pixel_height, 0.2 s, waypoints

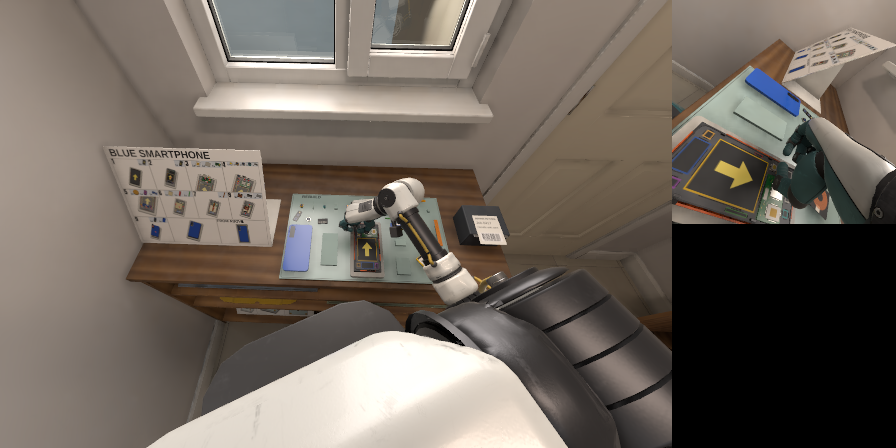R 63 667 391, -5 100 1, -99 -5 12, 2, tips 18 34 107, 18 60 108, 6 43 74, -9 40 66, -21 39 60. Base. Camera 708, 0 85 53, 100 -1 0

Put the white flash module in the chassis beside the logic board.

R356230046501506502501t500499500i500501501m500500500l500500500
